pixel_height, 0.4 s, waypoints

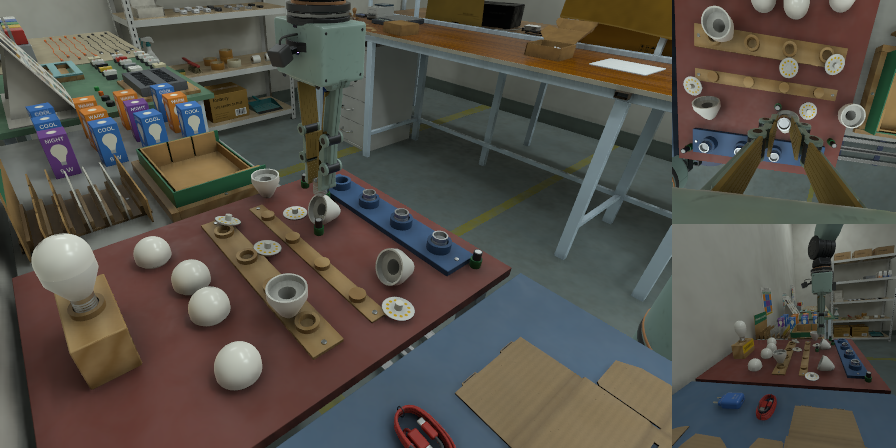R -27 324 628, -1 100 -1, -62 0 79, 24. Base. Camera 436, 0 57 82, 100 0 0

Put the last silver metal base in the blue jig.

R336151107502500500495
